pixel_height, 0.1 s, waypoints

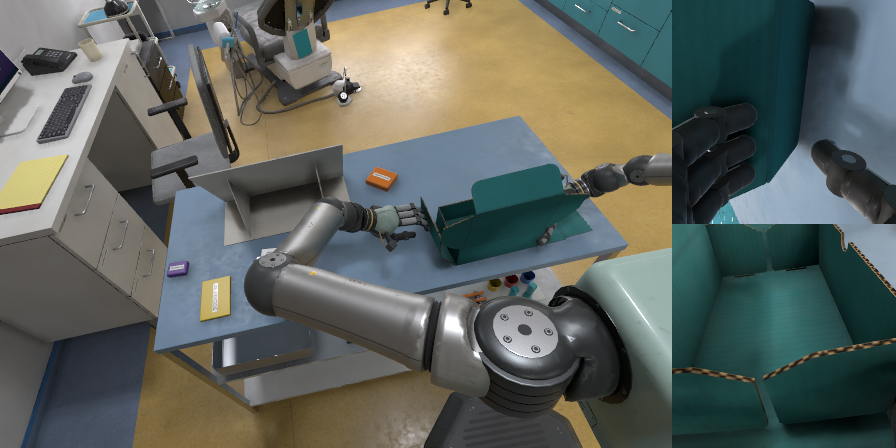R 412 860 649, -91 38 -16, -16 3 99, 126, tips 0 -98 129, 23 80 144, 0 76 145, -23 78 145. L 116 815 602, 83 54 16, -53 84 -11, 37, tips 0 28 144, 23 -27 147, 0 -27 146, -23 -27 147. Base. Camera 893, -10 78 61, 99 13 0

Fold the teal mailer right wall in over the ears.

R518216031500501500500t500508506i500495503m500493503r500497501 L433223078502499492501t500501500i500500500m500500500r500499500 B500500499
